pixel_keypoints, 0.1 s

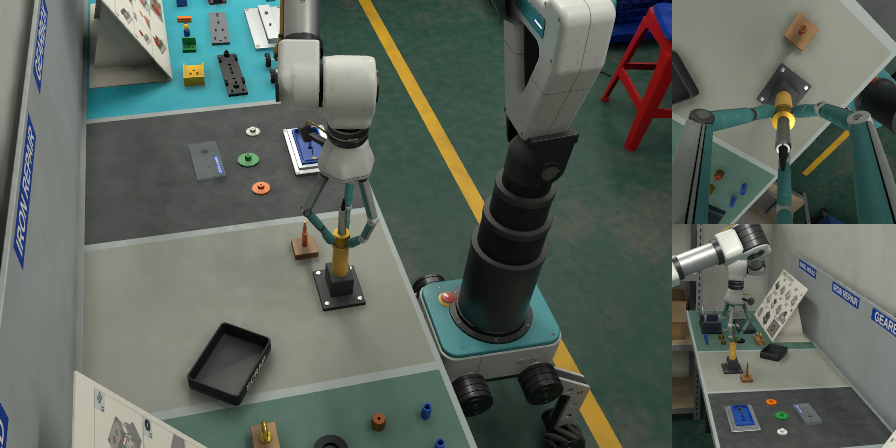R 10 19 1191, -3 72 69, 94 -21 27, 22, tips 0 -18 198, 14 9 199, -15 9 199. Camera 973, 3 -72 -69

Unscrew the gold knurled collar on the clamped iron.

R508435499500524497510510501t500516495i481489492m520488492
